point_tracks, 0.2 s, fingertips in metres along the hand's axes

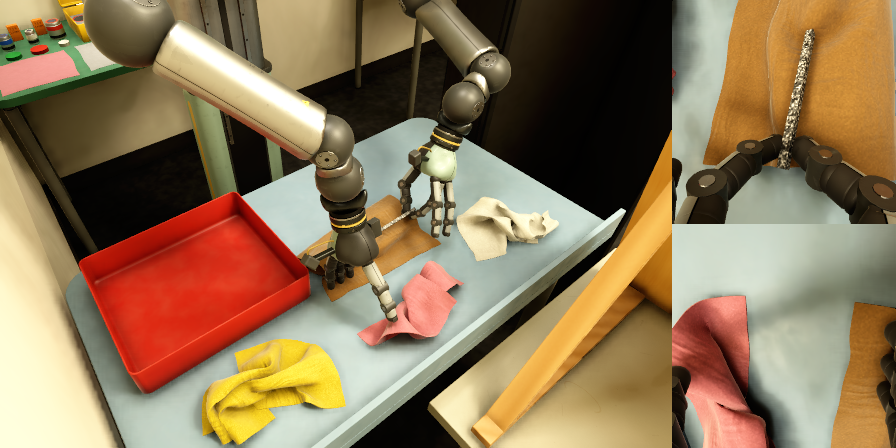R 50 125 831, 19 85 50, -57 -32 76, 126, tips 0 -75 145, 23 74 147, 0 74 146, -23 74 146. L 158 -28 959, -35 86 37, -63 -51 59, 1, tips 0 14 145, 23 -83 143, 0 -5 148, -23 -80 144. Base. Camera 714, -2 -71 -70
0: (351.2, 237.1, 0.771)
1: (389.2, 311.3, 0.776)
2: (339.2, 275.8, 0.886)
3 thumb: (0.000, -0.075, 0.145)
4 index: (0.023, 0.074, 0.147)
5 middle: (0.000, 0.074, 0.146)
6 ring: (-0.023, 0.074, 0.146)
10: (436.1, 156.8, 0.915)
11: (407.5, 207.0, 0.966)
12: (414.8, 212.0, 0.953)
13 thumb: (0.000, 0.014, 0.145)
14 index: (0.023, -0.083, 0.143)
15 middle: (0.000, -0.005, 0.148)
16 ring: (-0.023, -0.080, 0.144)
base: (0.000, 0.000, 0.000)

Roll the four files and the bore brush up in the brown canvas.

0: (350.1, 238.1, 0.775)
1: (388.5, 311.9, 0.778)
2: (338.9, 277.2, 0.890)
3 thumb: (0.000, -0.076, 0.145)
5 middle: (0.000, 0.073, 0.146)
10: (441.2, 154.5, 0.921)
11: (412.5, 204.7, 0.971)
12: (419.5, 209.3, 0.959)
13 thumb: (0.000, 0.006, 0.143)
14 index: (0.023, -0.082, 0.144)
15 middle: (0.000, 0.007, 0.142)
16 ring: (-0.023, -0.077, 0.145)
